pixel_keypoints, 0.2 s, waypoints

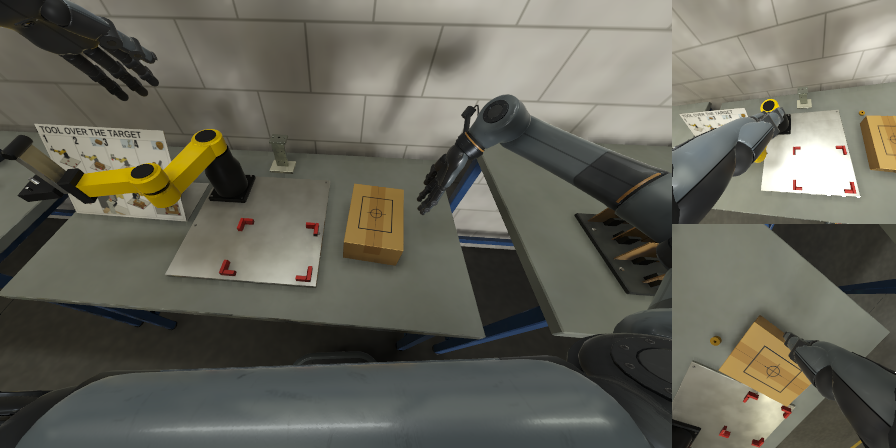R 196 -125 599, -93 13 35, 34 71 62, 27, tips 58 103 74, 33 140 100, 6 152 102, -22 144 97. L -280 -169 311, 35 72 60, 35 50 -79, 28, tips 58 -103 74, 33 -143 97, 6 -153 101, -22 -144 97. Base. Head -2 55. Camera 657, 0 -57 -82

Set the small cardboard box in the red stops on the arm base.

R619421521569424522571445520t500501500i501502497m500500500r500500500 L199146499292319506304316494i500500500m500501500r500500501 B500500500 E501500
